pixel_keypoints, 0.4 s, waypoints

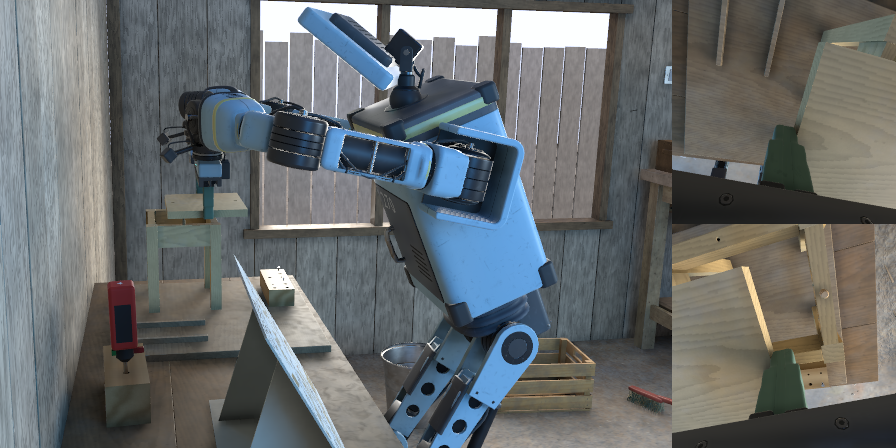R -322 -72 1958, 1 99 11, -22 -10 97, 0. L -271 -24 1747, -4 95 32, -23 -32 92, 0. Base. Camera 1405, 2 -98 -21

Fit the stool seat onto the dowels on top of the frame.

R344378524346452520346451523 L350397534350473537351479535 B500501500
